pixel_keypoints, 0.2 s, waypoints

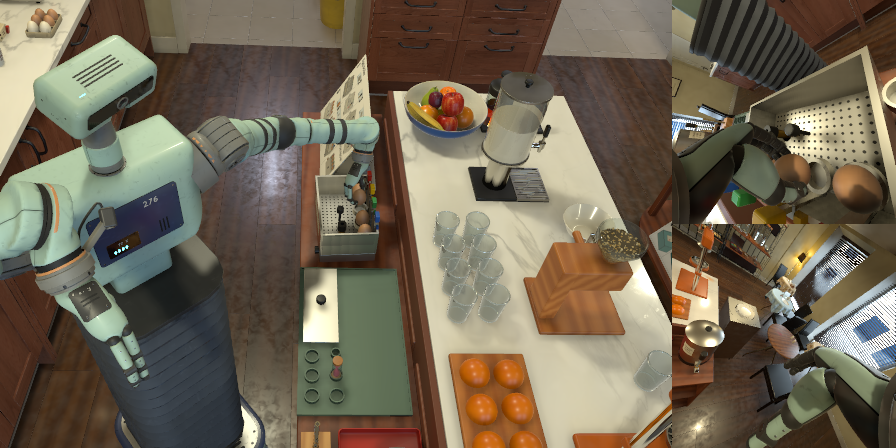R -275 159 757, -5 67 74, 66 58 -47, 81, tips 13 -10 103, 18 89 104, 3 90 105. L 67 -89 1813, 26 66 71, 58 -69 43, 36, tips 14 -15 105, 17 -63 105, 3 -64 105. Base. Camera 1420, 5 -67 -74

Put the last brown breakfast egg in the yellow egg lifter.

R262602500 L511413500525448498517462502t501489498i500507499m500504499 B500500500
